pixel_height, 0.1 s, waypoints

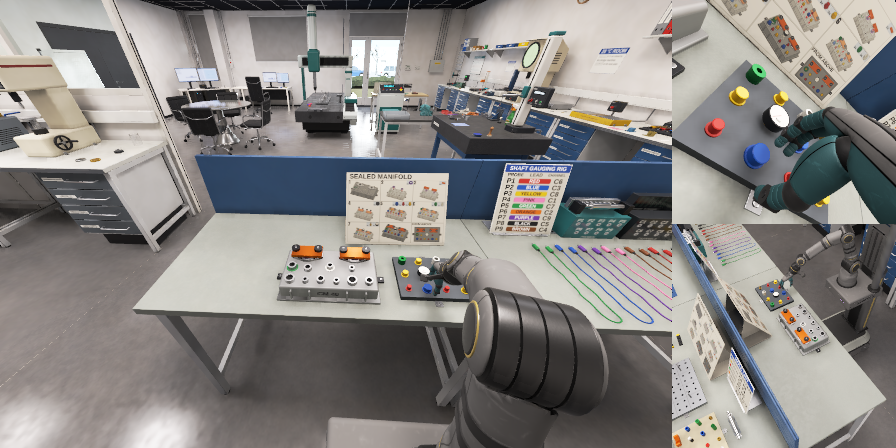R 307 565 452, 1 100 -2, 24 1 97, 43, tips 13 12 104, 20 67 106, 6 67 105. Base. Camera 639, 0 59 81, 100 0 0

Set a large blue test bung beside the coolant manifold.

R430281061502479501501t500500500i500501500m500501500 B500500500
